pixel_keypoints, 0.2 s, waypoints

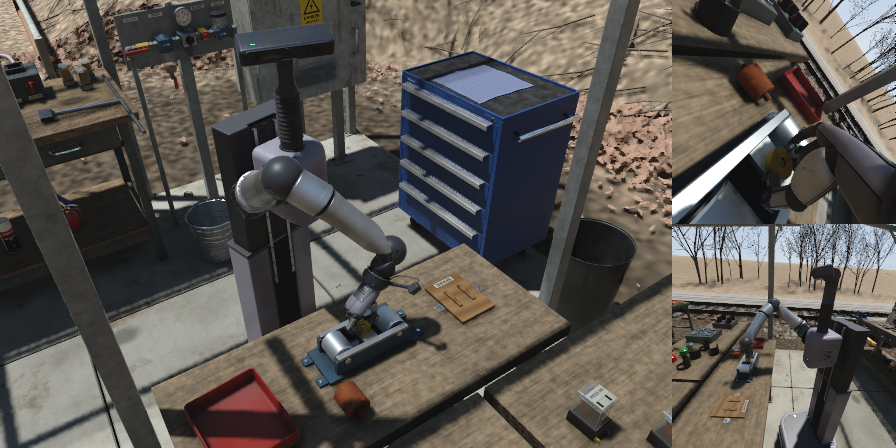R 61 244 1262, 5 80 59, -80 38 -45, 19, tips 14 17 91, 15 59 92, 5 38 52, -8 36 47. Base. Camera 1870, -4 -81 -59

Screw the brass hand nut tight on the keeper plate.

R524598500530653493520654507t500508497i501491496m500500500r500500500 B500500500
